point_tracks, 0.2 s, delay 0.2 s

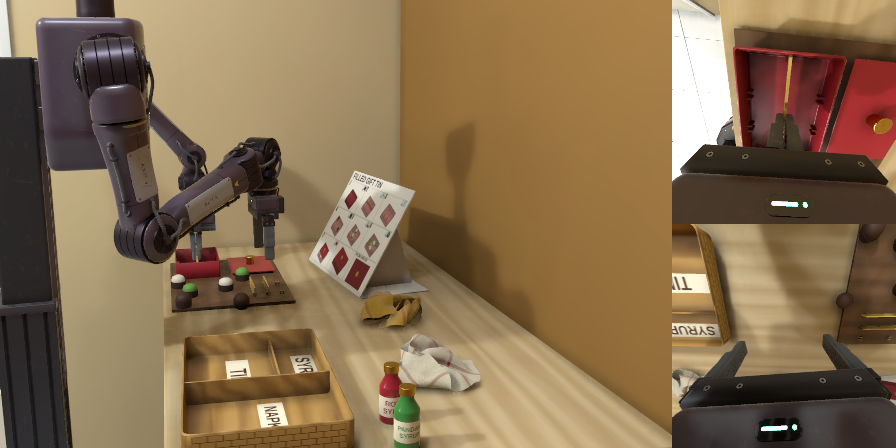R -158 53 1699, 1 98 20, -28 -19 94, 110. L -393 89 2189, 2 98 19, 98 -6 20, 2. Base. Camera 573, -1 -98 -20
0: (261.4, 193.0, 1.676)
1: (269.0, 253.7, 1.638)
2: (257.4, 240.9, 1.760)
10: (193.5, 212.7, 2.166)
11: (199.6, 254.3, 2.191)
12: (191.7, 254.8, 2.187)
base: (0.000, 0.000, 0.000)

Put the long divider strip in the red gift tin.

0: (261.3, 192.9, 1.676)
1: (269.0, 253.7, 1.638)
2: (257.3, 240.8, 1.760)
10: (193.7, 216.2, 2.168)
11: (200.0, 257.7, 2.193)
12: (191.7, 258.2, 2.188)
